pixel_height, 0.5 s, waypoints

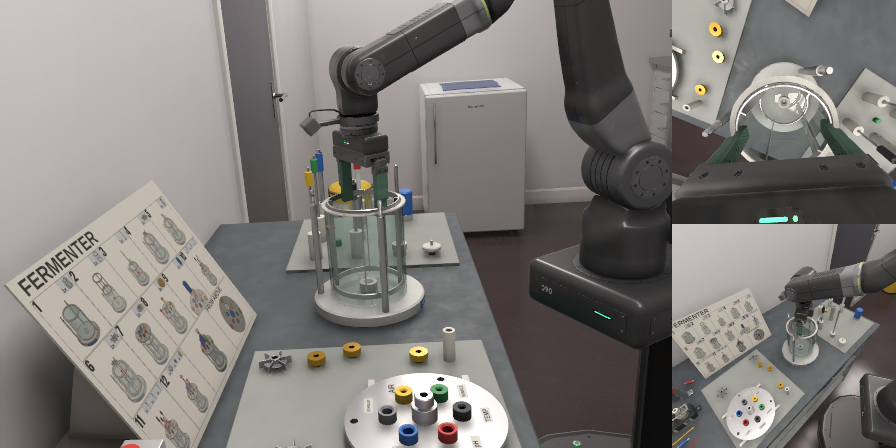R 23 316 1032, 0 100 0, -48 0 88, 103. Base. Camera 512, -3 32 95, 100 8 0

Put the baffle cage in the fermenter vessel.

R363204188500500500507 B500500500
